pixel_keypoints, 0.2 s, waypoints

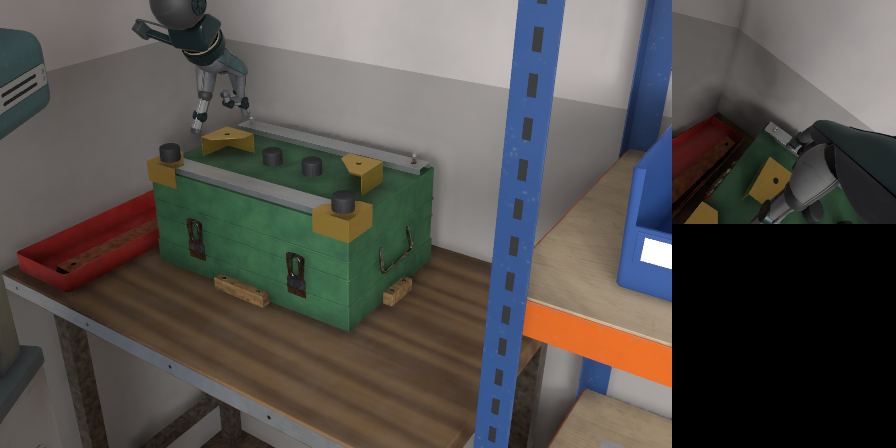R -187 -174 1220, -12 86 50, 60 -34 73, 70, tips 15 -11 123, 15 104 124, 6 43 74. Base. Camera 634, -1 -89 -46

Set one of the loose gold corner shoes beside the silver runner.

R389242503370356508401340497t500514502i500488501m500500500 B500500500
